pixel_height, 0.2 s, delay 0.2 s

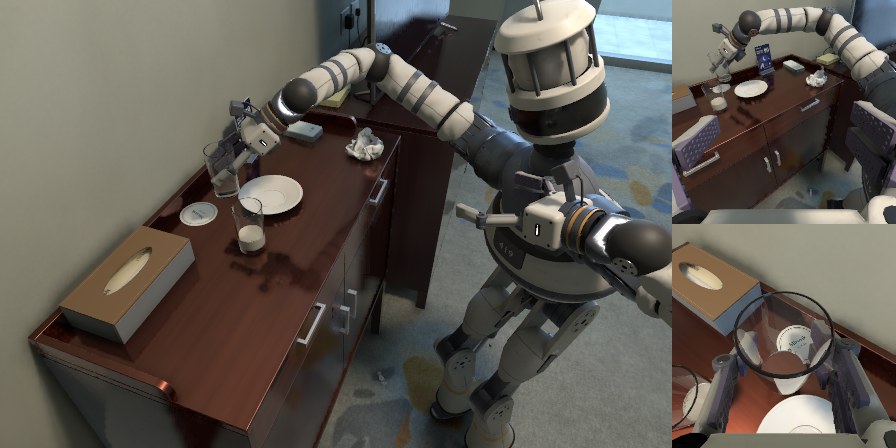R -247 579 829, -76 61 -21, -27 0 96, 56. L 238 467 594, -55 28 79, 83 6 55, 120. Camera 709, 0 66 75, 100 0 0

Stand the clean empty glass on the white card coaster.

R186175108500519502490 L487196242500500500500
